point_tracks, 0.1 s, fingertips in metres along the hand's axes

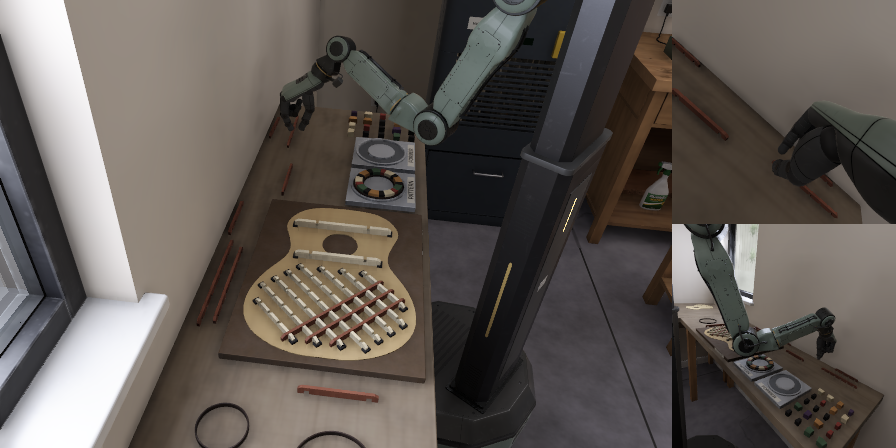R -120 -299 1637, -6 79 61, -100 -2 -7, 3, tips 20 40 148, 22 72 150, 8 52 90, -14 48 80. Base. Camera 865, 5 -79 -61
0: (295.8, 86.6, 1.564)
1: (299.1, 124.3, 1.638)
2: (291.5, 124.0, 1.636)
3 thumb: (0.020, 0.040, 0.148)
4 index: (0.022, 0.072, 0.150)
5 middle: (0.008, 0.052, 0.090)
6 ring: (-0.014, 0.048, 0.080)
base: (0.000, 0.000, 0.000)

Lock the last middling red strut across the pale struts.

0: (293.0, 80.5, 1.607)
1: (296.5, 117.6, 1.680)
2: (289.1, 116.9, 1.680)
3 thumb: (0.020, 0.040, 0.149)
4 index: (0.022, 0.073, 0.150)
